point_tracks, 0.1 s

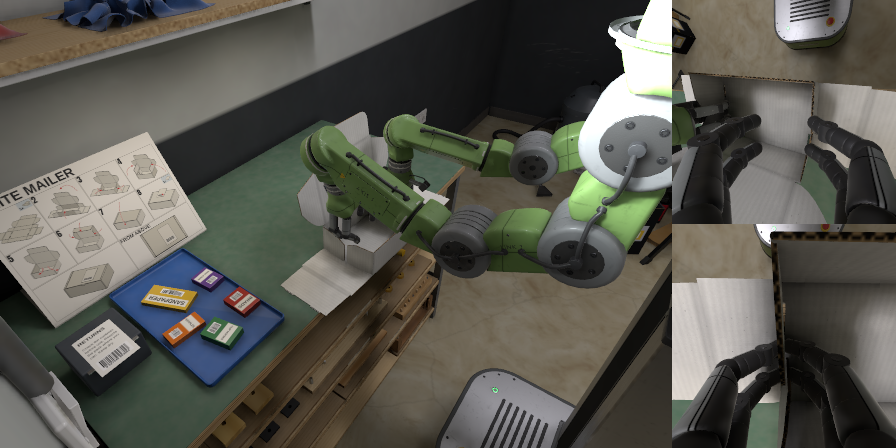R 173 -31 1169, 3 78 62, -62 50 -60, 0, tips 18 -6 146, 18 6 146, -18 7 145, -18 -5 145. L 52 2 969, 29 56 78, -56 76 -34, 51, tips 18 33 147, 18 -33 147, -18 -34 147, -18 33 147. Base. Camera 727, -4 -78 -62
0: (397.9, 176.3, 1.094)
1: (397.2, 210.4, 1.175)
2: (393.5, 213.8, 1.163)
3: (0.018, -0.006, 0.146)
4: (0.018, 0.006, 0.146)
5: (-0.018, 0.007, 0.145)
6: (-0.018, -0.005, 0.145)
10: (343.2, 192.9, 0.876)
11: (348.7, 235.5, 0.957)
12: (365.0, 212.9, 0.981)
13: (0.018, 0.033, 0.147)
14: (0.018, -0.033, 0.147)
15: (-0.018, -0.034, 0.147)
16: (-0.018, 0.033, 0.147)
base: (0.000, 0.000, 0.000)

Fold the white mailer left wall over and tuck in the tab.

0: (398.5, 179.1, 1.099)
1: (398.0, 212.9, 1.179)
2: (394.4, 216.4, 1.167)
3: (0.018, 0.018, 0.132)
4: (0.018, -0.028, 0.123)
5: (-0.018, -0.025, 0.125)
6: (-0.018, 0.028, 0.123)
10: (335.9, 211.9, 0.851)
11: (341.6, 254.1, 0.932)
12: (358.5, 230.7, 0.956)
14: (0.018, -0.034, 0.147)
